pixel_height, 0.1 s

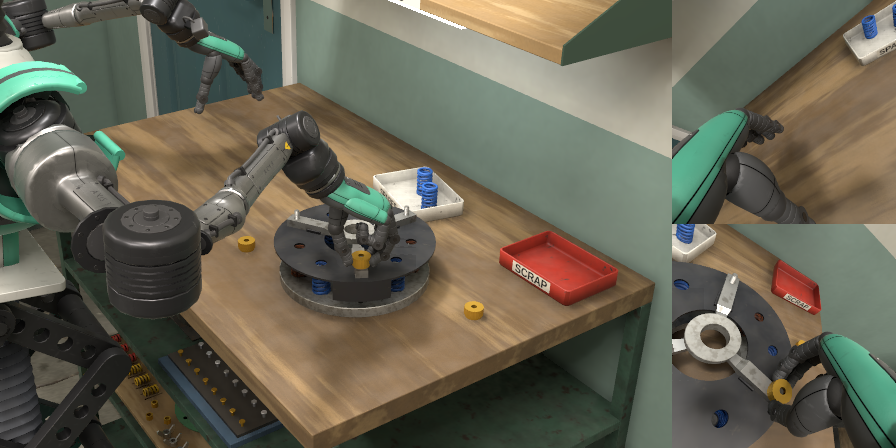R 33 702 1175, -2 100 -2, 97 2 25, 19, tips 15 30 124, 24 64 125, 6 64 125, -10 40 60, -22 41 54. L -191 648 1623, 1 100 0, -84 0 -55, 96, tips 15 12 123, 21 -106 124, 4 -106 125, -13 -107 122, -28 -104 102. Base. Camera 796, 0 48 87, 100 0 0

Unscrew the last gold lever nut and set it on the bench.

R358254093501446501485t502521493i498489497m500490496r500501499l500501499 L228099149 B500500500
